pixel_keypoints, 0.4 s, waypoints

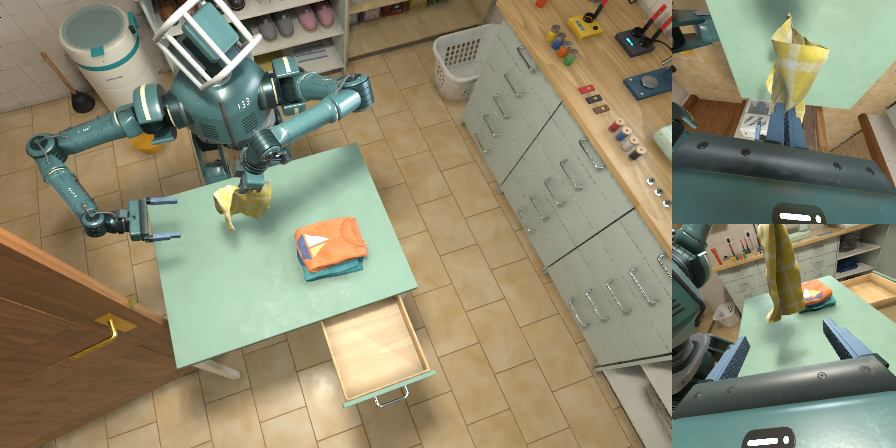R -474 -18 1269, 93 -8 35, 23 89 -40, 103. L -262 -100 1211, -42 44 79, 18 90 -40, 3. Base. Camera 2184, 0 -40 -92

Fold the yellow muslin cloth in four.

R308497494350459488356519484 L418410500407449501406442498 B500500500
